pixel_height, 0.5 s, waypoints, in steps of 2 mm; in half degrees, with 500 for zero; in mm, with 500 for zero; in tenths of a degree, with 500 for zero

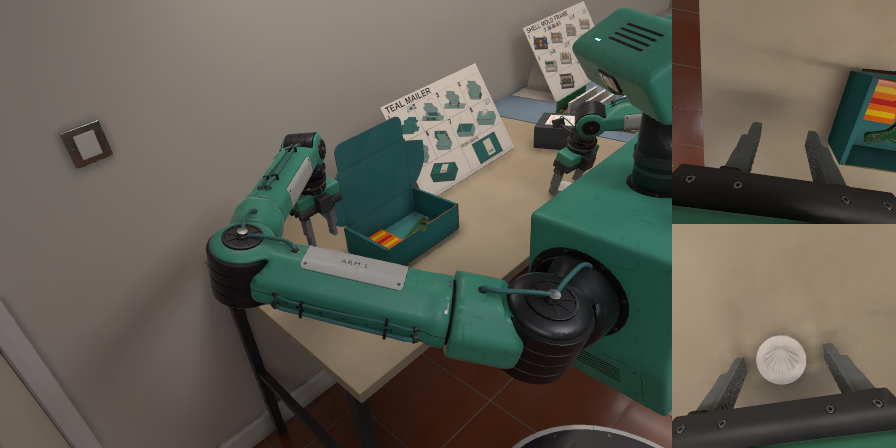R 517 747 1231, -14 97 22, 85 0 53, 87. L -134 612 936, 0 100 0, 78 0 63, 50. Base. Camera 1543, -9 53 84, 99 17 0

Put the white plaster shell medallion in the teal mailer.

R565182398501500500448 L321234466 B500500500
